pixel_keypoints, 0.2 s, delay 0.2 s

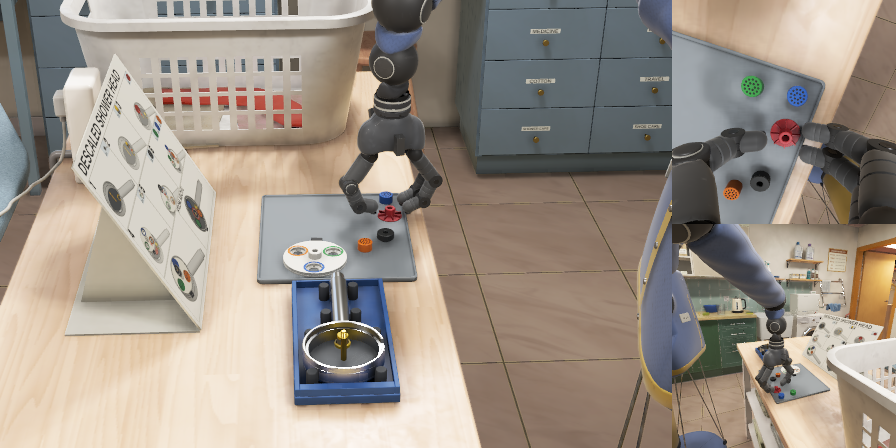R 89 -25 1808, 0 87 49, 96 -13 24, 38, tips 0 -31 159, 15 30 160, -15 29 160. Base. Camera 881, 0 -87 -49

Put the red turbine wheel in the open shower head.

R554388503536486503566480502t500500500i500500500m500500500 B500500500
